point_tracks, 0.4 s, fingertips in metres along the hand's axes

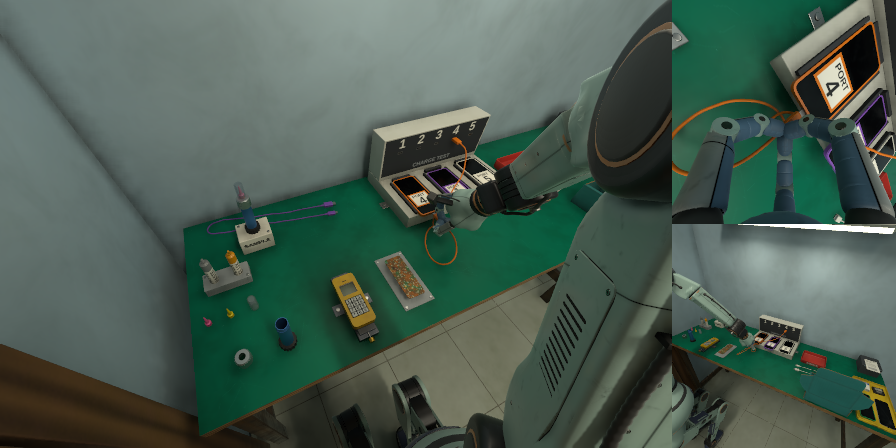R 267 -8 696, -20 23 95, 64 -71 30, 0, tips 0 -7 133, 5 4 131, -8 6 133. Base. Camera 558, 0 -67 -74
0: (471.0, 206.4, 0.582)
1: (437.4, 222.8, 0.693)
2: (441.5, 217.3, 0.699)
3 thumb: (0.000, -0.007, 0.133)
4 index: (0.005, 0.004, 0.131)
5 middle: (-0.008, 0.006, 0.133)
base: (0.000, 0.000, 0.000)

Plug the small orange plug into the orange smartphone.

0: (470.4, 208.0, 0.585)
1: (435.5, 221.2, 0.698)
2: (439.6, 215.7, 0.703)
3 thumb: (0.000, 0.004, 0.125)
4 index: (-0.006, -0.003, 0.121)
5 middle: (0.006, -0.004, 0.121)
